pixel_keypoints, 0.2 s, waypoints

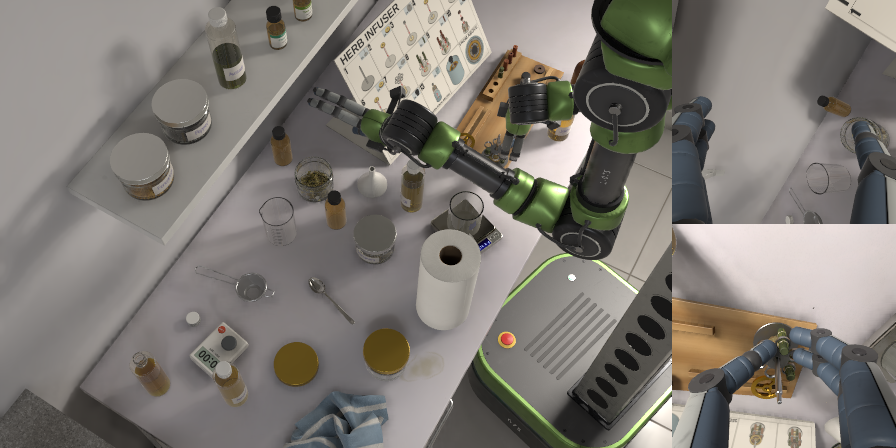R 384 -169 1816, -2 55 84, -23 81 -54, 13, tips 0 -16 145, 12 14 146, -12 16 147. L 6 -213 1595, -71 -32 63, 54 33 78, 126, tips 0 75 145, 12 -74 147, -12 -74 147. Base. Camera 1588, -5 -49 -87

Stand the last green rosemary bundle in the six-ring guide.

R683318485674363487672383485t500499500i500501500m500501500 L548358500521359500481311500 B500499500
